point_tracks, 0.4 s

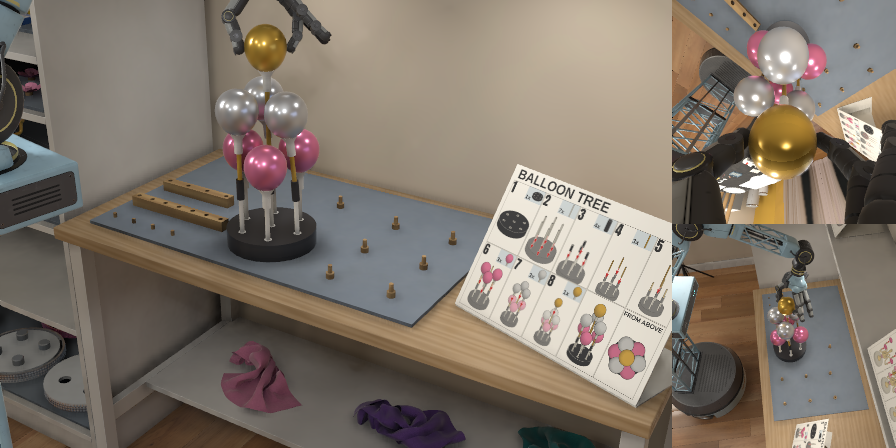R -142 -368 1828, 6 100 1, 99 -6 12, 82, tips 0 -55 176, 30 123 158, 0 50 178, -30 118 163. Camera 910, 0 -90 -43
0: (261.3, -17.0, 1.826)
1: (239.8, 43.0, 1.822)
2: (290.1, 41.0, 1.833)
3: (0.000, -0.055, 0.176)
4: (0.030, 0.123, 0.158)
5: (0.000, 0.050, 0.178)
6: (-0.030, 0.118, 0.163)

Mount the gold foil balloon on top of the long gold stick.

0: (261.1, -16.2, 1.827)
1: (240.4, 43.8, 1.822)
2: (289.3, 41.8, 1.834)
3: (0.000, -0.054, 0.176)
4: (0.030, 0.123, 0.159)
5: (0.000, 0.049, 0.178)
6: (-0.030, 0.123, 0.158)
